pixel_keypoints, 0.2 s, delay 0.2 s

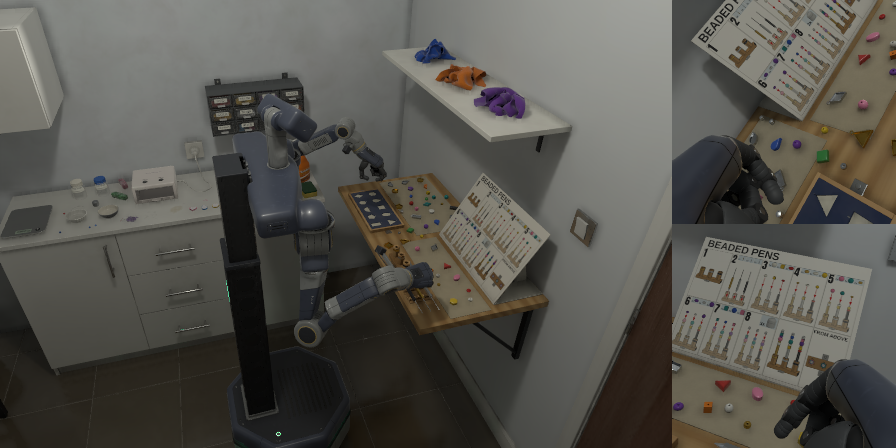R 265 175 1645, 12 36 93, 91 -41 4, 8, tips 15 30 124, 15 63 126, 6 44 75, -10 40 66, -22 39 59. L 142 -168 1999, 0 82 57, -97 -13 19, 13, tips 17 -27 107, 17 -67 108, 6 -43 74, -10 -40 66, -21 -39 59. Base. Camera 2062, 0 -82 -57

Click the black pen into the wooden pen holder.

R577590520574605518579601518t500500500i500500500m500500500r500500500l500500500 L536394500530434501540436500t500500500i500500500m500500500r500500500l501500501 B500500500
